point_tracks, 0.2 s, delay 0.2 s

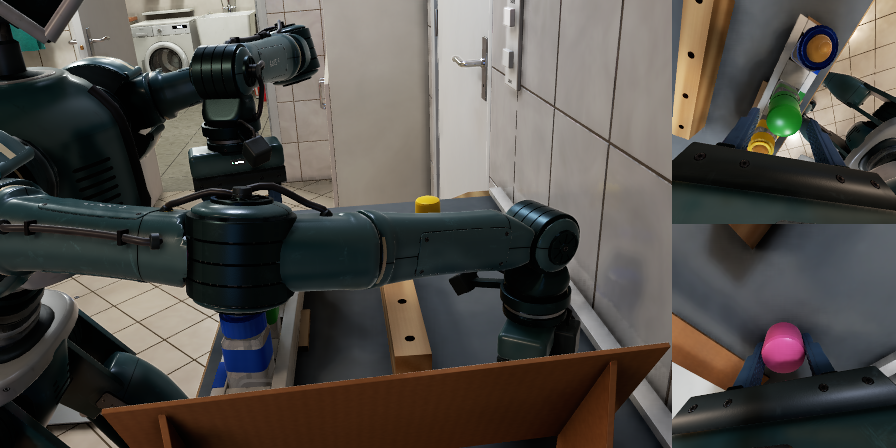R 217 203 688, 8 92 39, 49 -38 79, 49. L -113 16 787, 8 92 39, -97 17 -19, 66. Base. Camera 509, -8 -92 -39
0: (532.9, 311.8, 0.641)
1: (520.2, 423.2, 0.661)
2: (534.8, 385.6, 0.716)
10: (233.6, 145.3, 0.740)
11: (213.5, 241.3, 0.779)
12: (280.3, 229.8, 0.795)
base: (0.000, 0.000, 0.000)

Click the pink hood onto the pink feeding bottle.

0: (492.0, 247.7, 0.656)
1: (482.1, 356.3, 0.679)
2: (497.6, 328.3, 0.727)
10: (261.2, 96.2, 0.768)
11: (239.4, 191.6, 0.806)
12: (305.5, 180.9, 0.824)
